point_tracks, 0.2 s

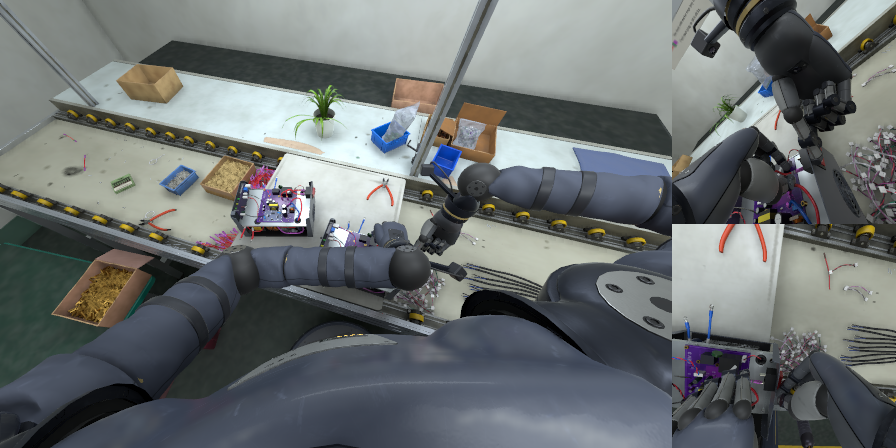R 192 75 566, -60 78 18, 42 13 90, 0, tips 11 45 123, 17 52 125, 6 46 62, -10 44 55, -22 42 51. L 136 65 594, -8 42 90, -17 89 -43, 0, tips 16 -36 124, 16 -58 125, 6 -44 74, -10 -41 65, -22 -40 59. Base. Head -13 60. Camera 730, 0 -51 -86
0: (443.8, 215.4, 0.545)
1: (410.6, 252.5, 0.557)
2: (411.6, 252.6, 0.575)
3: (0.011, 0.045, 0.123)
4: (0.017, 0.052, 0.125)
5: (0.006, 0.046, 0.062)
6: (-0.010, 0.044, 0.055)
7: (-0.022, 0.042, 0.051)
10: (402.2, 229.6, 0.486)
11: (385.9, 250.9, 0.590)
12: (386.5, 243.8, 0.599)
13: (0.016, -0.036, 0.124)
14: (0.016, -0.058, 0.125)
15: (0.006, -0.044, 0.074)
16: (-0.010, -0.041, 0.065)
17: (-0.022, -0.040, 0.059)
base: (0.000, 0.000, 0.000)
head: (-0.229, 1.041)

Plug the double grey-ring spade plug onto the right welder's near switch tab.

0: (443.7, 215.4, 0.545)
1: (410.5, 252.5, 0.557)
2: (411.5, 252.6, 0.575)
3: (0.015, 0.047, 0.122)
4: (0.018, 0.048, 0.124)
5: (0.006, 0.046, 0.061)
6: (-0.010, 0.044, 0.054)
7: (-0.022, 0.043, 0.050)
10: (402.1, 230.0, 0.486)
11: (385.8, 251.2, 0.591)
12: (386.4, 244.0, 0.599)
13: (0.015, -0.035, 0.125)
14: (0.015, -0.058, 0.126)
15: (0.006, -0.043, 0.074)
16: (-0.010, -0.040, 0.066)
17: (-0.021, -0.039, 0.060)
